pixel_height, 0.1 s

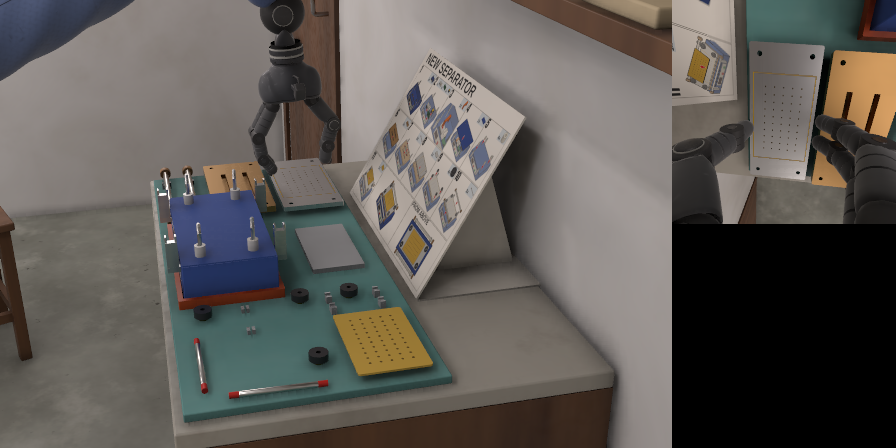R -83 574 1591, 6 100 0, -97 6 -23, 80, tips 0 -52 177, 15 51 178, -15 50 178. Base. Camera 650, -1 41 91, 100 2 0

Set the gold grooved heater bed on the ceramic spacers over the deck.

R297161064501501499501t500500500i500500500m500500500 B500500500
